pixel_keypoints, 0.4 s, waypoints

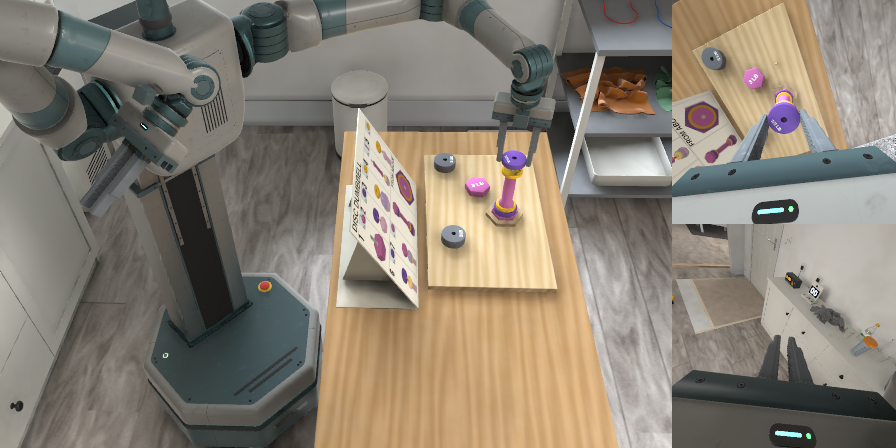R -393 -32 1105, -63 78 2, -71 -58 39, 14. L 426 -159 1619, 5 69 72, 95 20 -25, 57. Base. Camera 1290, -5 -69 -72

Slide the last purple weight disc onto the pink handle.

R304383500265478500253461500 L682342503690406503662398502 B500500500
